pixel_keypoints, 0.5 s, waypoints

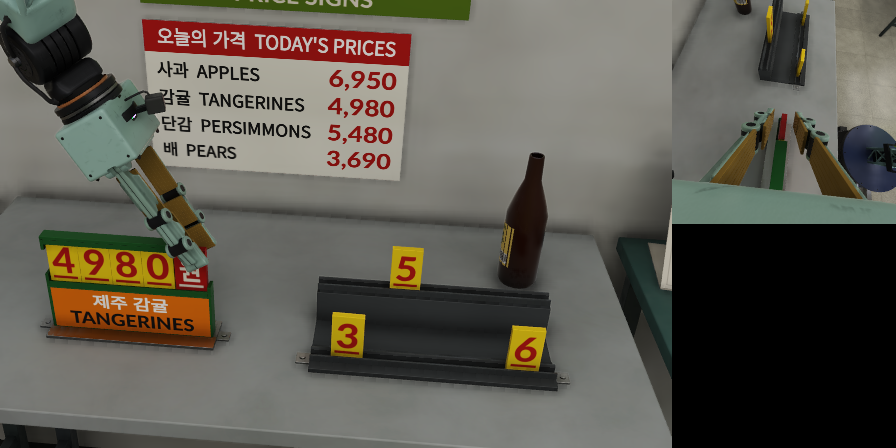R -204 30 1160, 49 78 40, -8 49 -87, 40. Camera 774, 3 -87 -50

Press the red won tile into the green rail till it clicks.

R308353453363446456353476454
